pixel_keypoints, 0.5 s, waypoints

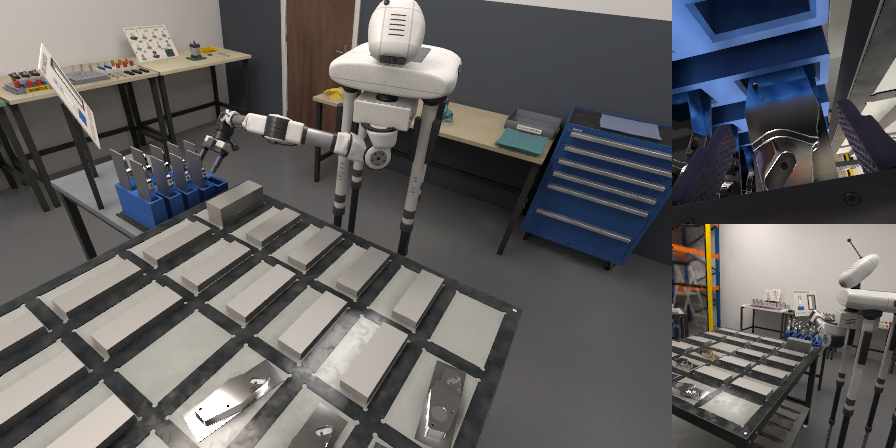R -542 -240 1548, -44 90 -6, 83 37 -42, 82. Base. Camera 820, 6 -81 -58

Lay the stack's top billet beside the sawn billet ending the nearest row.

R387368464371404488391418484 B500500500
